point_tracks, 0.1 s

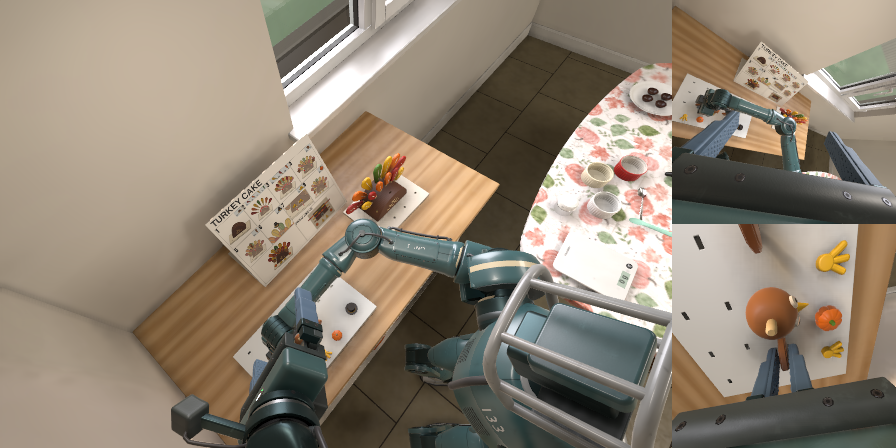R -139 379 1005, -1 60 80, 76 52 -38, 13. L -70 142 457, -15 -35 93, 48 -84 -24, 110. Base. Camera 1114, -8 -47 -88
0: (280.9, 343.5, 0.909)
1: (281.3, 353.9, 1.011)
2: (289.7, 361.7, 0.999)
10: (281.1, 412.6, 0.346)
11: (303.9, 293.5, 0.441)
12: (258.7, 371.4, 0.473)
base: (0.000, 0.000, 0.000)

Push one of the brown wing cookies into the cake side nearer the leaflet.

0: (281.0, 343.5, 0.909)
1: (281.9, 354.4, 1.010)
2: (289.1, 361.2, 0.999)
